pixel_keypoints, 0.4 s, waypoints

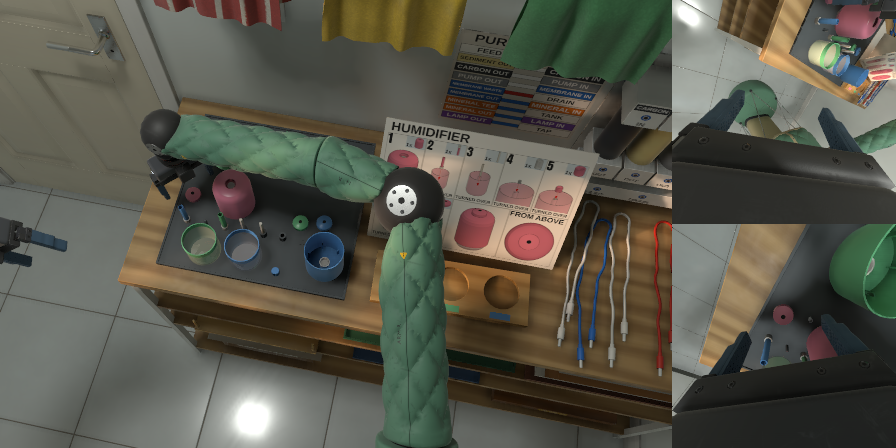R -331 -95 1397, 0 39 92, 83 -51 22, 99. L -557 55 1187, 57 28 77, 82 -28 -50, 104. Base. Camera 1330, 0 -39 -92

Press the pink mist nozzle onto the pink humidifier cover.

R342405517331462516377424516 L147516500 B500500500
